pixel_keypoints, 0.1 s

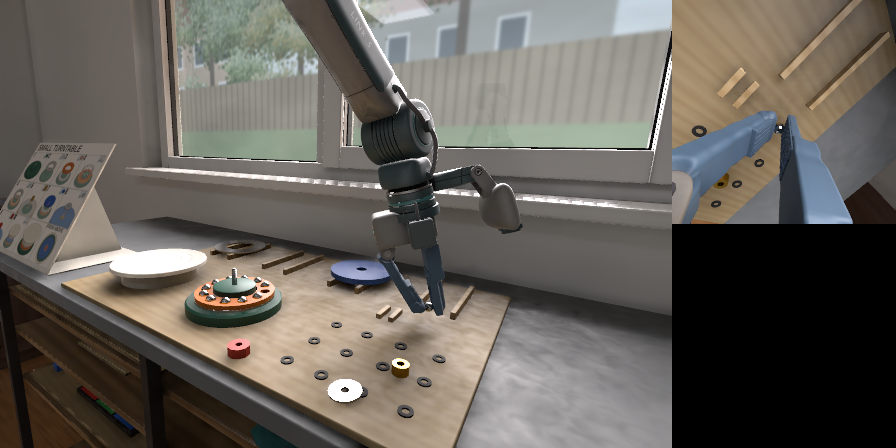R 141 117 508, 23 96 17, 97 -22 -9, 11. Camera 251, 3 -98 -19

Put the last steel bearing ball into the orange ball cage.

R542491521546609519564605520
